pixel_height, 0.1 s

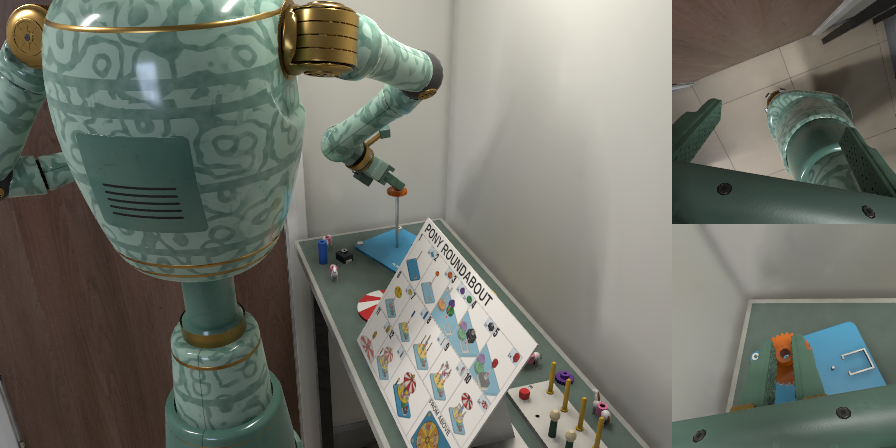R 122 680 1527, 65 66 36, 49 -1 -87, 15. L -410 689 1373, 7 98 20, 94 0 -33, 110. Base. Camera 866, -2 46 89, 100 4 0

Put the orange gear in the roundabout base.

R395184182500500500493 L165222177 B500500500
